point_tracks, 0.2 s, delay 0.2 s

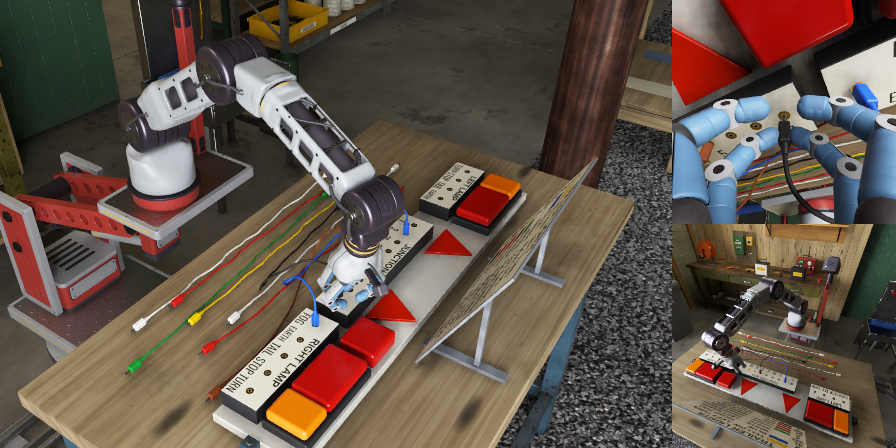R 17 132 1290, -16 64 75, -86 28 -43, 20, tips 18 -18 131, 18 18 131, -18 11 145, -18 -11 144. Base. Camera 1807, 1 -80 -60
0: (356.3, 254.8, 1.201)
1: (353.4, 291.3, 1.299)
2: (335.0, 298.4, 1.282)
3: (0.018, -0.018, 0.131)
4: (0.018, 0.018, 0.131)
5: (-0.018, 0.011, 0.145)
6: (-0.018, -0.011, 0.144)
base: (0.000, 0.000, 0.000)

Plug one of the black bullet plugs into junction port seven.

0: (355.5, 264.4, 1.215)
1: (352.7, 299.9, 1.313)
2: (334.7, 306.9, 1.296)
5: (-0.018, -0.007, 0.135)
6: (-0.018, 0.008, 0.135)
